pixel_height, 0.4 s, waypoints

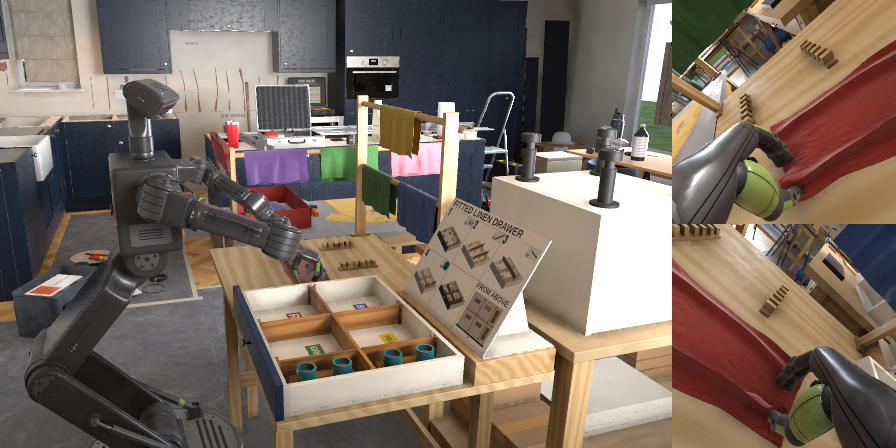R -88 701 1757, 2 100 1, 95 -2 31, 32, tips 15 24 124, 23 70 125, 6 71 125, -10 41 63, -22 40 56. L -172 702 1999, 1 100 0, -95 1 -31, 32, tips 15 -24 124, 23 -70 125, 6 -71 125, -10 -41 62, -22 -40 57. Base. Camera 717, 0 28 96, 100 0 0

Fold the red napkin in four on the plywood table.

R308279016499500501499t500504500i500499500m500498500r500499502l501499502 L287254016499500500502t500498500i500496500m500503500r500501503l500501503
